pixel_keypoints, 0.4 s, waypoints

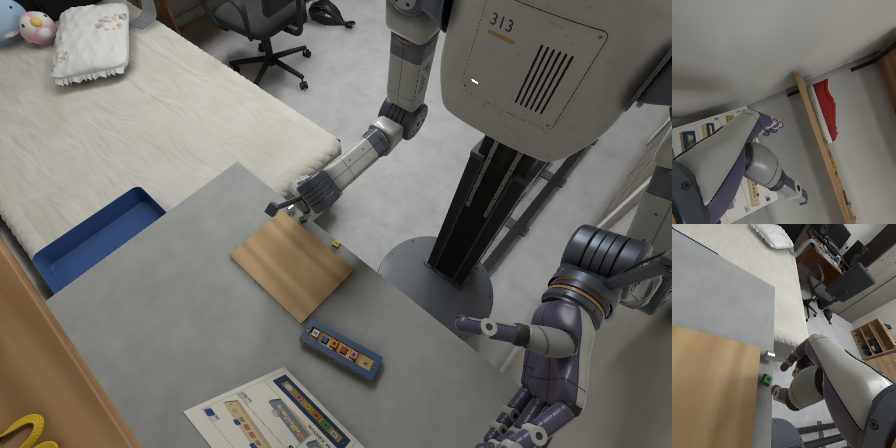R -87 -39 984, 3 53 85, -41 -77 49, 13, tips 15 27 124, 15 67 125, 7 44 74, -10 40 66, -22 39 60. L 139 155 352, -98 9 -19, -15 -95 29, 96, tips 15 12 123, 21 -106 124, 4 -106 125, -13 -107 122, -28 -104 102. Base. Camera 1642, -3 -53 -85

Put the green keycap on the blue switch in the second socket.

R460450535468495533464485529t500500500i500500500m500500500r500500500l501499500 L752711500 B500500500
